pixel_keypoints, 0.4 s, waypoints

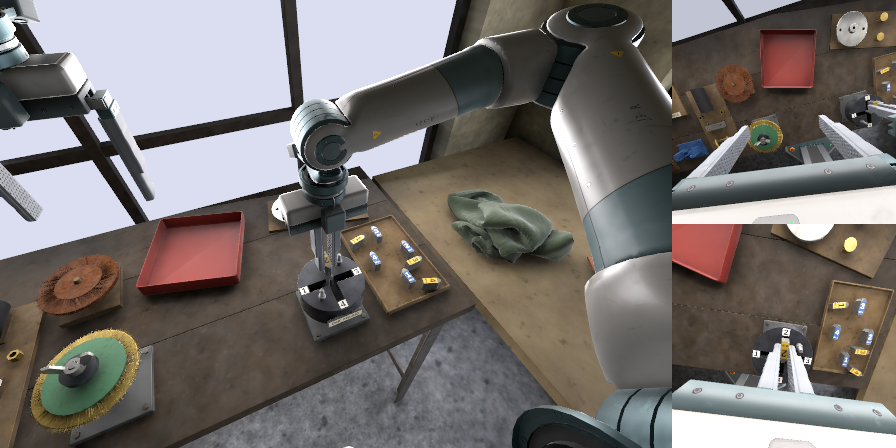R -19 68 568, -1 70 72, 92 -28 28, 13. L -325 -34 401, 0 70 71, 96 -21 21, 128. Base. Camera 1388, 0 -70 -72

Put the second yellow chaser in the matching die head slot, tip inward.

R488492518484561519494555512 L190331500315445501191477500 B500500500
